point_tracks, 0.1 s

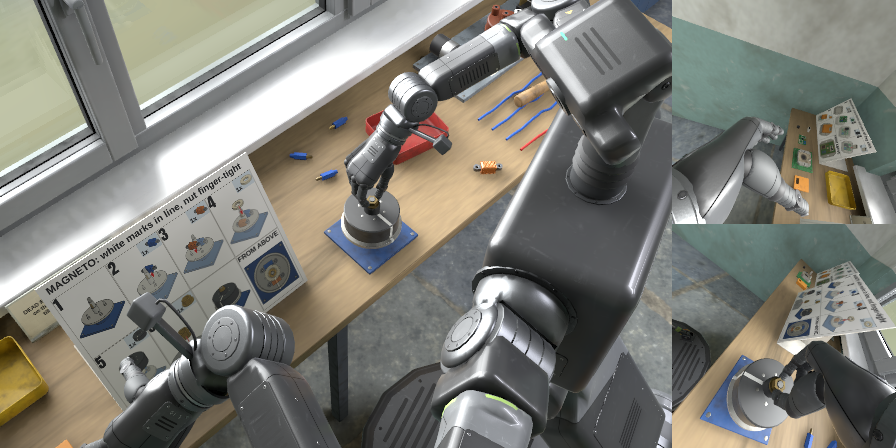R 69 -50 1399, 2 57 82, -78 53 -35, 6, tips 16 32 124, 16 61 125, 7 44 68, -10 40 60, -21 40 54. L -262 212 805, -65 8 76, 38 -83 41, 96, tips 15 12 123, 21 -106 124, 4 -106 125, -13 -107 122, -28 -104 102. Base. Camera 1237, -2 -58 -81
0: (371.9, 157.3, 1.300)
1: (375.6, 193.7, 1.403)
2: (365.5, 200.5, 1.394)
3: (0.016, 0.032, 0.124)
4: (0.016, 0.061, 0.125)
5: (0.007, 0.044, 0.068)
6: (-0.010, 0.040, 0.060)
7: (-0.021, 0.040, 0.054)
10: (149.6, 427.3, 0.714)
11: (127.0, 365.3, 0.829)
12: (74.0, 462.5, 0.782)
13: (0.015, 0.012, 0.123)
14: (0.021, -0.106, 0.124)
15: (0.004, -0.106, 0.125)
16: (-0.013, -0.107, 0.122)
17: (-0.028, -0.104, 0.102)
base: (0.000, 0.000, 0.000)

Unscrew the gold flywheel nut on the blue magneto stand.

0: (372.0, 156.6, 1.300)
1: (373.0, 193.3, 1.403)
2: (368.0, 200.4, 1.393)
3: (0.016, 0.043, 0.120)
4: (0.018, 0.046, 0.119)
5: (0.007, 0.044, 0.065)
6: (-0.010, 0.041, 0.058)
7: (-0.021, 0.041, 0.053)
10: (149.7, 427.2, 0.714)
11: (127.2, 365.2, 0.829)
12: (74.2, 462.4, 0.782)
